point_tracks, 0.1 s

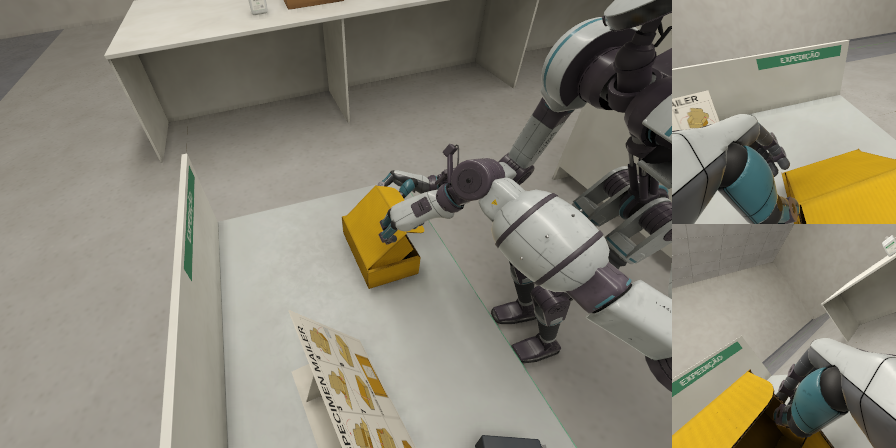R 144 -76 1175, -75 65 -14, -63 -64 44, 0, tips 22 48 153, 29 70 155, 6 65 154. L 170 10 922, 1 37 93, 94 -32 12, 42, tips 21 -27 153, 30 -90 155, 6 -90 155. Base. Camera 904, -8 -70 -71
0: (405.9, 176.3, 1.192)
1: (381.4, 201.6, 1.171)
2: (377.1, 197.8, 1.179)
3: (0.022, 0.048, 0.153)
4: (0.029, 0.070, 0.155)
5: (0.006, 0.065, 0.154)
10: (410.3, 208.0, 0.810)
11: (412.8, 223.1, 0.925)
12: (390.4, 231.1, 0.918)
13: (0.021, -0.027, 0.153)
14: (0.030, -0.090, 0.155)
15: (0.006, -0.090, 0.155)
base: (0.000, 0.000, 0.000)

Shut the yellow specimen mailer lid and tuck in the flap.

0: (405.6, 176.4, 1.192)
1: (381.3, 201.8, 1.171)
2: (377.0, 198.0, 1.180)
3: (0.022, 0.056, 0.151)
4: (0.029, 0.061, 0.152)
5: (0.006, 0.063, 0.153)
10: (388.9, 187.7, 0.855)
11: (404.0, 207.4, 0.958)
12: (380.6, 215.2, 0.962)
13: (0.021, -0.026, 0.153)
14: (0.030, -0.091, 0.154)
15: (0.006, -0.091, 0.155)
